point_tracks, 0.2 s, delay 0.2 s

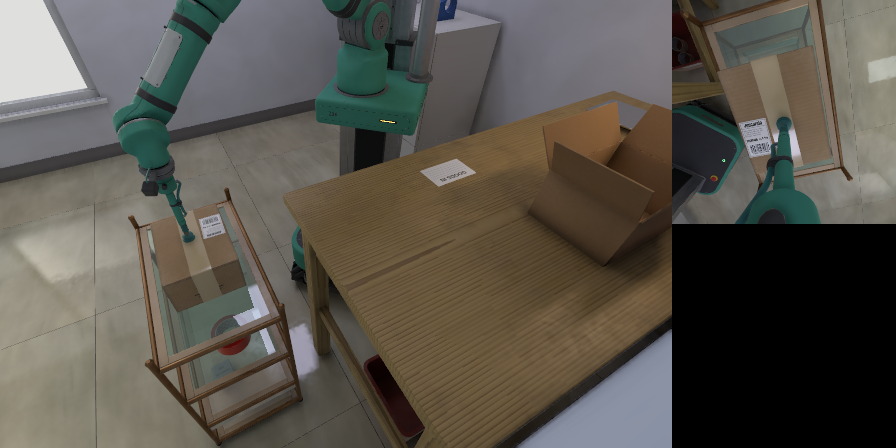R -383 37 885, 0 72 69, -92 27 -28, 0. Camera 1301, -1 -72 -69
0: (172.6, 201.9, 0.802)
1: (192.0, 236.1, 0.887)
2: (184.0, 238.3, 0.882)

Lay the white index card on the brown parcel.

0: (171.4, 196.6, 0.790)
1: (199.3, 229.6, 0.881)
2: (175.0, 236.2, 0.865)
